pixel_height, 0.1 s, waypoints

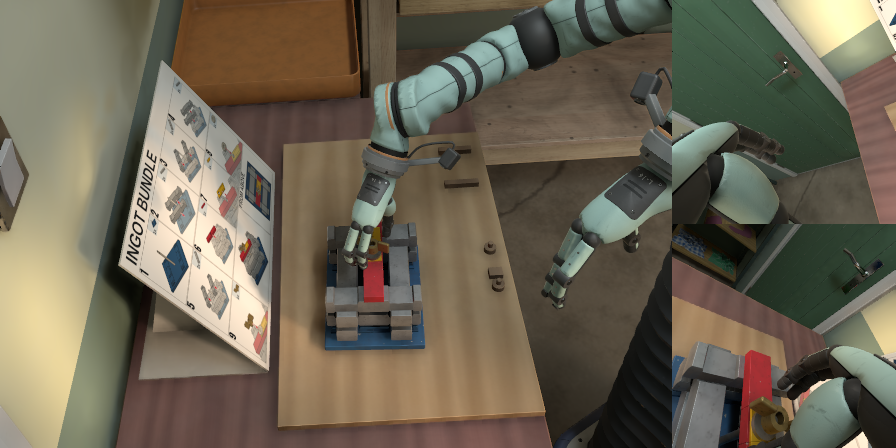R 8 824 709, 0 100 0, -57 0 -82, 55, tips 13 5 105, 18 73 105, 3 73 105. L 209 560 446, 0 100 0, 84 0 54, 81, tips 13 10 103, 18 -89 104, 3 -90 105. Base. Camera 962, -4 74 67, 100 5 0

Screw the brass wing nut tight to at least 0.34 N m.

R373253139500500500501t500499500i500500500m500500500 L592267402500500500500 B501500500
